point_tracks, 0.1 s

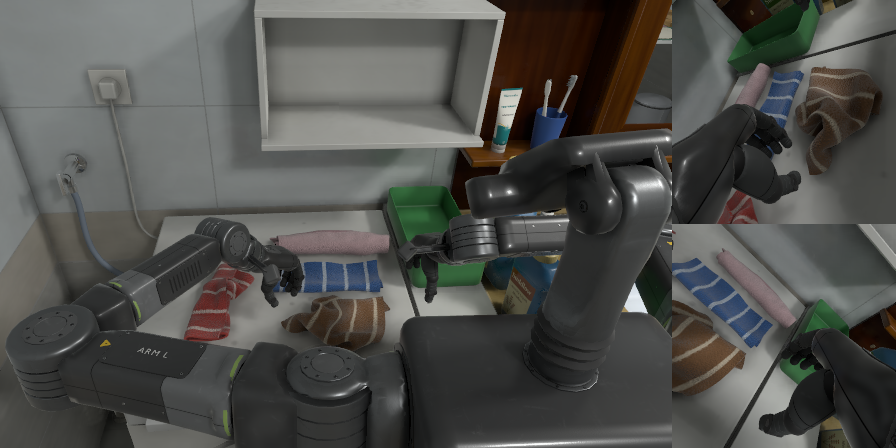R 165 108 988, -5 77 64, -24 -63 74, 75, tips 15 2 124, 21 92 125, 4 92 125, -13 92 121, -28 94 107. L -105 142 1006, 0 80 60, -69 44 -57, 30, tips 15 -24 124, 21 -69 126, 4 -70 125, -12 -70 122, -28 -71 109. Base. Camera 786, 3 -82 -58
0: (429.9, 231.9, 0.911)
1: (428.5, 296.1, 0.953)
2: (410.6, 261.5, 1.023)
3: (0.015, 0.002, 0.124)
4: (0.021, 0.092, 0.125)
5: (0.004, 0.092, 0.125)
6: (-0.013, 0.092, 0.121)
7: (-0.028, 0.094, 0.107)
10: (278.1, 248.1, 0.934)
11: (272.8, 300.8, 0.992)
12: (291.8, 287.8, 1.021)
13: (0.015, -0.024, 0.124)
14: (0.021, -0.069, 0.126)
15: (0.004, -0.070, 0.125)
16: (-0.012, -0.070, 0.122)
17: (-0.028, -0.071, 0.109)
base: (0.000, 0.000, 0.000)

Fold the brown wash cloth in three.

0: (429.9, 231.9, 0.911)
1: (428.4, 296.2, 0.953)
2: (410.5, 261.4, 1.023)
3: (0.014, 0.001, 0.124)
10: (284.7, 258.4, 0.945)
11: (278.8, 309.6, 1.004)
12: (298.2, 297.3, 1.031)
17: (-0.028, -0.072, 0.109)
